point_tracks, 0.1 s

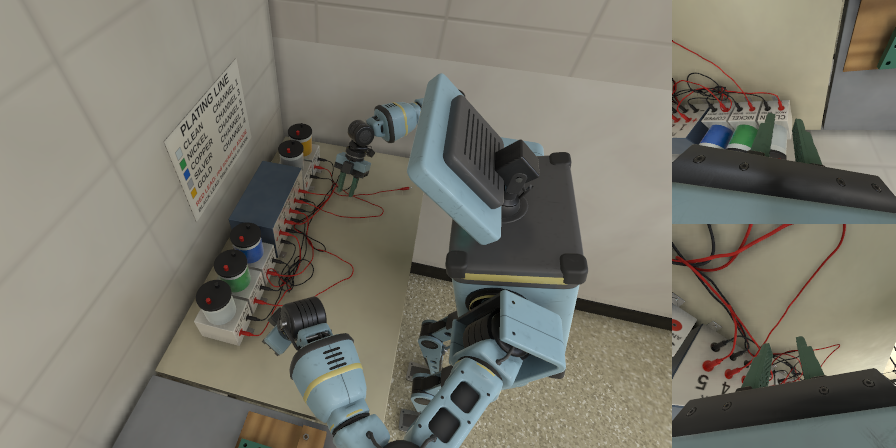R 34 -115 1378, -22 86 46, 85 40 -34, 34. L -136 261 939, -35 39 85, -58 62 -53, 26. Base. Camera 1109, 1 -64 -77
0: (353.3, 157.5, 1.322)
1: (338.1, 186.9, 1.387)
2: (351.6, 192.7, 1.369)
10: (290.7, 324.6, 0.837)
11: (271.1, 340.9, 0.927)
12: (283.7, 326.0, 0.951)
base: (0.000, 0.000, 0.000)

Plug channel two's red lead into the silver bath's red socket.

0: (357.8, 153.3, 1.343)
1: (345.3, 184.8, 1.400)
2: (360.3, 187.9, 1.390)
10: (290.5, 324.6, 0.837)
11: (270.9, 340.9, 0.926)
12: (283.6, 326.0, 0.951)
